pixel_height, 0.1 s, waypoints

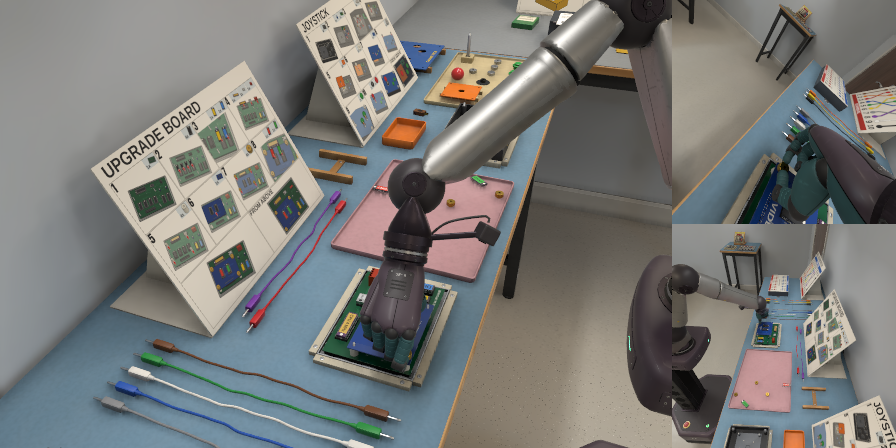R 75 662 621, 0 100 0, -31 0 -95, 3, tips 18 33 106, 18 59 108, 7 43 66, -10 41 58, -21 41 53. Base. Camera 693, -2 57 82, 100 3 0

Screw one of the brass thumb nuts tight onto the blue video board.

R404356031500579500497t500505498i501492496m500501498r499501499l500501498 B500500500
